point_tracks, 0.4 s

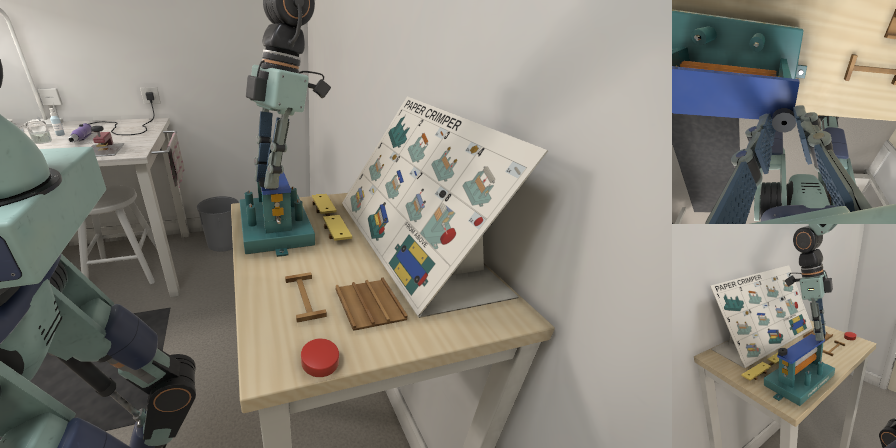R -129 -95 656, -19 91 36, 61 40 -68, 27. Base. Camera 399, 2 -87 -49
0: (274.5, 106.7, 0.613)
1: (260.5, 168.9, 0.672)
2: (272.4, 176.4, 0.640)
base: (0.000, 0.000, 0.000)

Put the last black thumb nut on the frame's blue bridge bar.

0: (274.4, 106.8, 0.614)
1: (258.6, 168.1, 0.678)
2: (275.1, 177.8, 0.636)
